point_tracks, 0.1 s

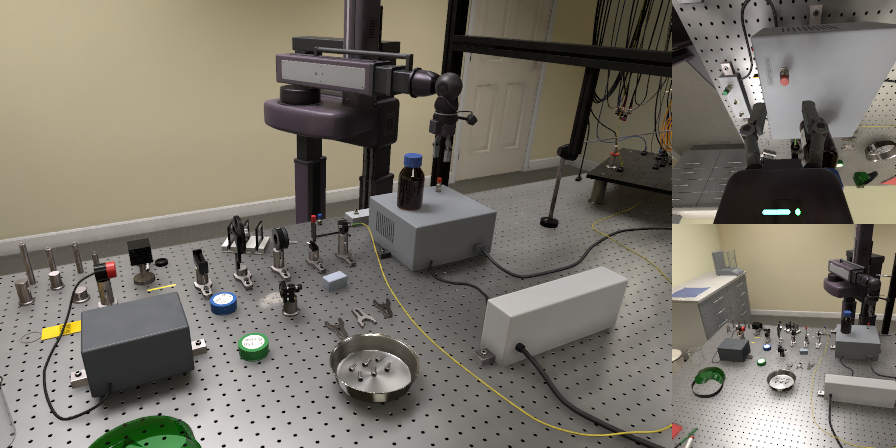R 304 -196 1395, -2 91 40, 43 37 -82, 40. Camera 630, 1 -91 -41
0: (444.8, 113.4, 1.347)
1: (434.1, 152.6, 1.420)
2: (446.8, 157.9, 1.371)

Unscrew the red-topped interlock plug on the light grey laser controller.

0: (443.8, 123.4, 1.358)
1: (433.2, 161.8, 1.431)
2: (445.8, 167.4, 1.382)
